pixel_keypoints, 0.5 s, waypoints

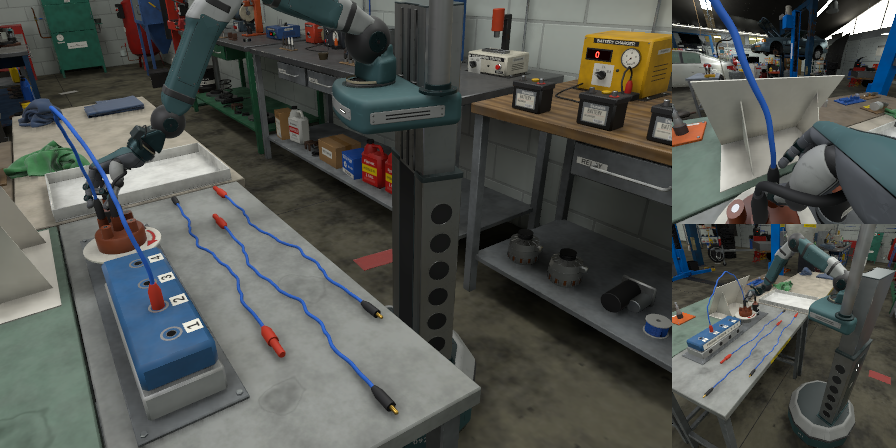R -522 -46 1115, -15 97 -20, -97 -10 23, 15, tips 16 26 124, 15 67 125, 7 43 74. Base. Camera 1414, -5 -89 -45

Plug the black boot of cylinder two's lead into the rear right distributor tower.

R277381497271458496255456497t500500500i500500500m500500500 B500500500
